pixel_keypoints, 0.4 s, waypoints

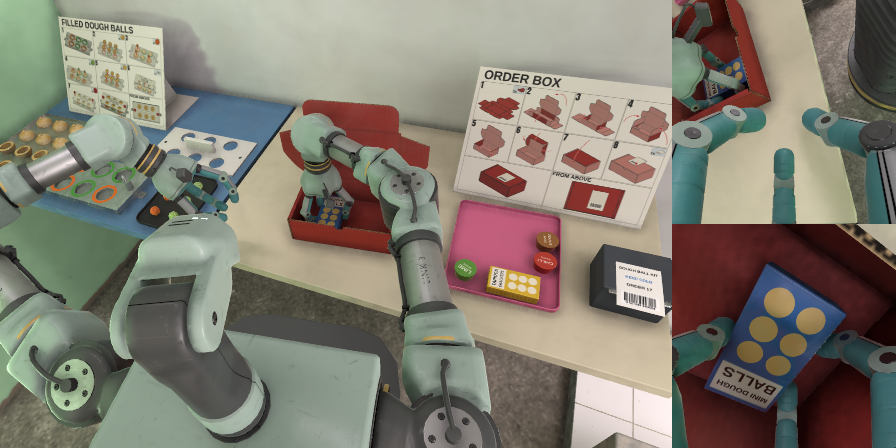R -26 -30 1044, 8 65 75, -96 -14 22, 60, tips 0 -49 147, 25 19 145, -27 19 145. L -231 -36 875, 72 50 48, -16 79 -59, 34, tips 0 25 147, 22 -12 146, -22 -12 146. Base. Camera 1593, -8 -65 -76

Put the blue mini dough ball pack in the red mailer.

R483428502501484503476479500t500517498i496485497m501492499 L337424500384489498393456502t500500500i501500500m499500500 B500500500
